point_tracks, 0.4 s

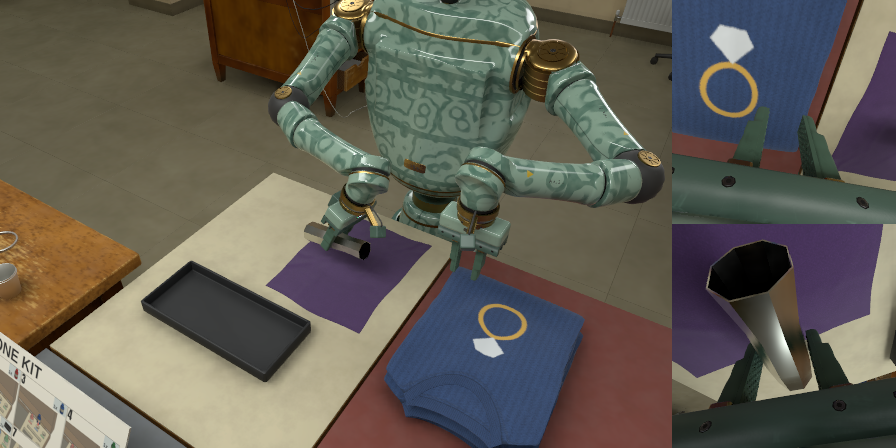R -3 33 1227, -32 61 72, -66 40 -63, 43. L 238 81 1036, 0 77 64, -83 -36 43, 30. Base. Camera 898, 0 -77 -64
0: (352.6, 203.1, 1.140)
1: (343.0, 232.1, 1.247)
2: (323.8, 244.3, 1.207)
10: (474.8, 216.4, 0.959)
11: (451.9, 261.9, 1.047)
12: (477.2, 272.6, 1.025)
base: (0.000, 0.000, 0.000)

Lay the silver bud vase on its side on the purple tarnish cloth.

0: (369.0, 233.2, 1.163)
1: (350.4, 249.5, 1.275)
2: (335.7, 264.7, 1.238)
10: (474.8, 216.1, 0.960)
11: (451.8, 261.7, 1.047)
12: (477.2, 272.3, 1.025)
